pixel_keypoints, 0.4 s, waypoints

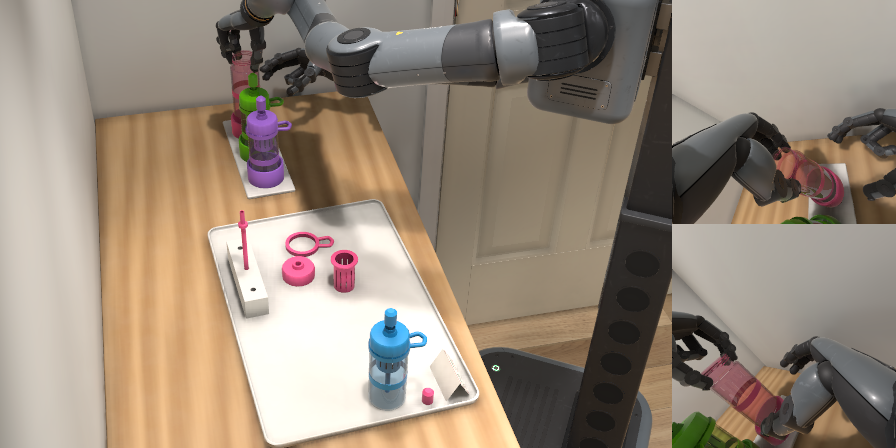R -117 -301 2059, -77 57 -28, -60 -51 62, 76, tips 17 1 124, 28 93 125, 6 93 125, -13 40 67. L -185 -330 1969, -3 78 63, 73 45 -52, 40, tips 17 -17 124, 26 -74 125, 6 -73 125, -14 -43 56. Camera 1183, 0 -77 -64

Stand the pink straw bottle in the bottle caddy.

R488241500458300499430270501t500500500i500500500m500500500r500500500 L407179504416266506401254502t502485498i499508499m500505499r500500500
